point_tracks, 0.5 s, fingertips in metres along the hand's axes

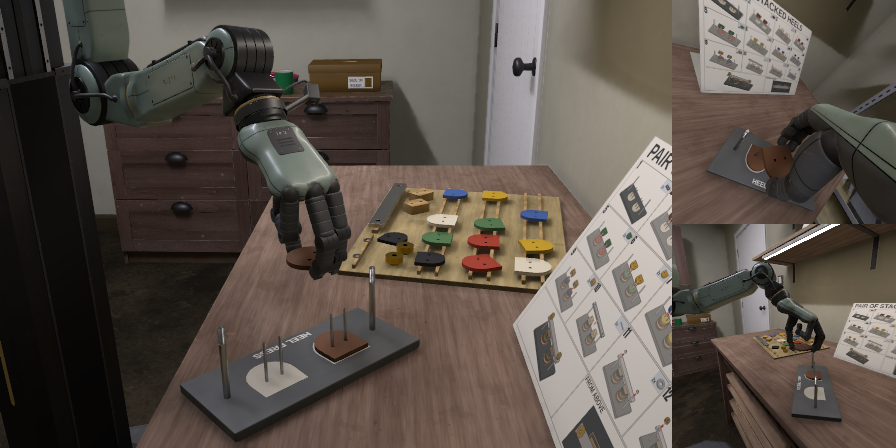R -33 36 812, 3 94 35, 53 28 -80, 56, tips 19 18 149, 31 92 150, 8 93 150, -14 52 67. Base. Camera 452, -2 -94 -35
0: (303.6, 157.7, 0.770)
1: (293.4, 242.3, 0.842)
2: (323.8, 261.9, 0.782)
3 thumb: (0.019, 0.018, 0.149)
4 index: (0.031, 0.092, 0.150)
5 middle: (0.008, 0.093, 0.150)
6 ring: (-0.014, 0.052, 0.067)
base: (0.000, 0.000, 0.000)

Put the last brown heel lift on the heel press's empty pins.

0: (275.6, 187.7, 0.724)
1: (278.8, 275.0, 0.794)
2: (284.5, 297.4, 0.738)
3 thumb: (0.020, 0.028, 0.148)
4 index: (0.031, 0.088, 0.150)
5 middle: (0.008, 0.087, 0.149)
